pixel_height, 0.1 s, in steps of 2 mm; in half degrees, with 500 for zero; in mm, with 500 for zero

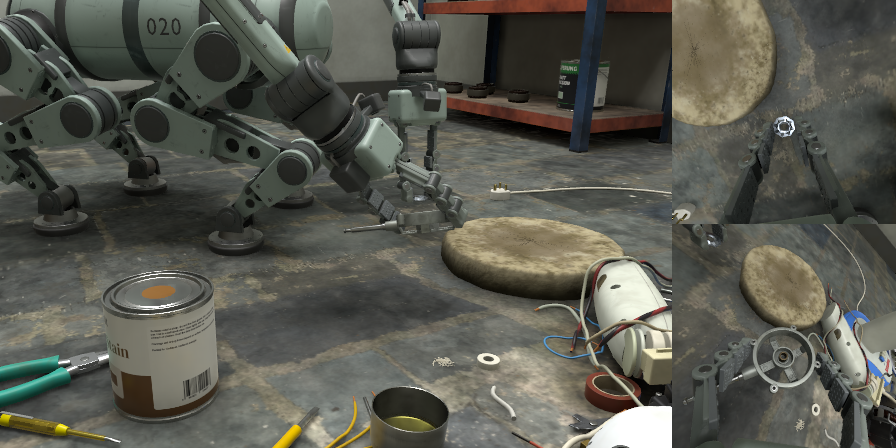R 119 243 777, 65 71 28, 64 -32 -70, 90. L 139 262 1010, 5 99 -10, -93 1 -37, 30. Camera 361, 0 31 95, 100 -1 0

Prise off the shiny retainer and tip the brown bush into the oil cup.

R423230060492510499491 L415205030505500502470
